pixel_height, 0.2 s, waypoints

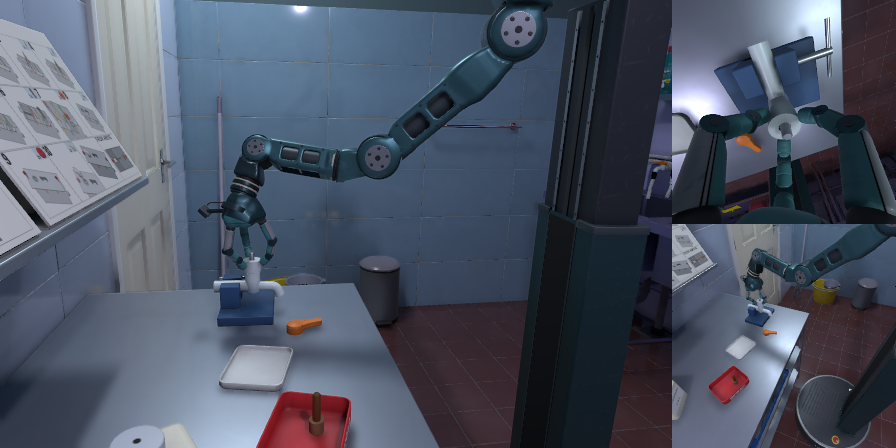R -187 333 1011, 11 98 14, 63 -17 75, 37, tips 0 -27 151, 24 14 151, -23 13 152. Base. Camera 458, 0 24 97, 100 -1 0

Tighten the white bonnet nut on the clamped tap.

R251254136500500500502t500498500i500501500m500500500
